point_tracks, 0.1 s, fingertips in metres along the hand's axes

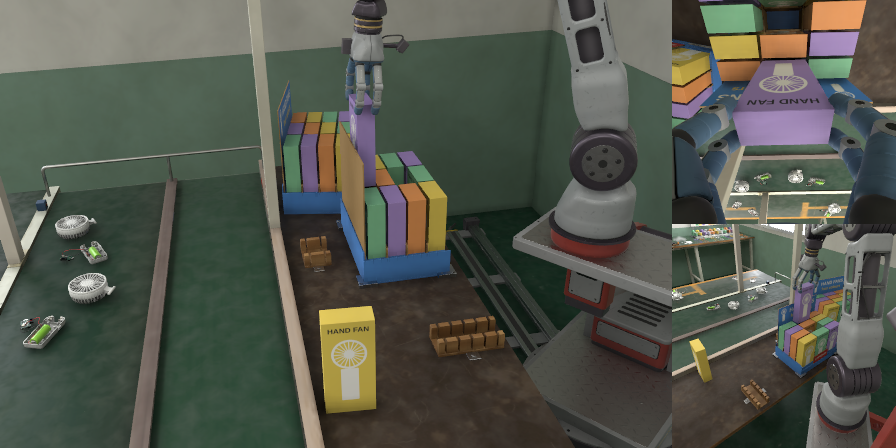R 57 -270 1450, -6 89 46, 17 46 -87, 81, tips 18 -49 147, 18 48 147, -18 48 147, -18 -49 147. Base. Camera 834, -4 -88 -47
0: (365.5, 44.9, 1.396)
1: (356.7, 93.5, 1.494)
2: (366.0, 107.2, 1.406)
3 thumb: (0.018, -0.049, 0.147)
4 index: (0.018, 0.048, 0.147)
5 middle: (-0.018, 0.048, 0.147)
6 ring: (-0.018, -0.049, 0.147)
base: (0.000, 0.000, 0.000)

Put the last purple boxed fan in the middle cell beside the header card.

0: (365.0, 65.3, 1.415)
1: (356.9, 112.9, 1.508)
2: (364.7, 125.5, 1.432)
3 thumb: (0.018, -0.037, 0.146)
4 index: (0.018, 0.027, 0.146)
5 middle: (-0.018, 0.028, 0.146)
6 ring: (-0.018, -0.026, 0.145)
